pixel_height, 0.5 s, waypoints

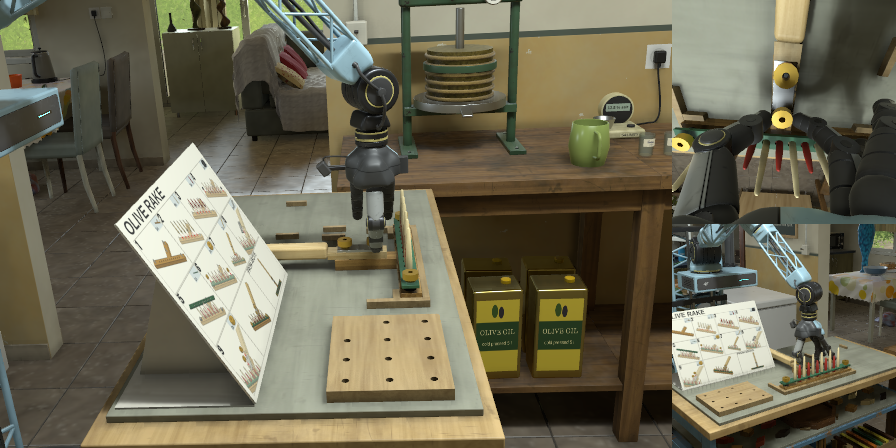R 50 490 1275, 0 100 0, 0 0 100, 24, tips 0 -27 175, 30 115 165, 0 21 178, -30 112 167. Base. Camera 565, -2 34 94, 100 5 0

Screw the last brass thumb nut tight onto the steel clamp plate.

R373234074500416500483t500506498i500499500m500489497r500505496 B500500500
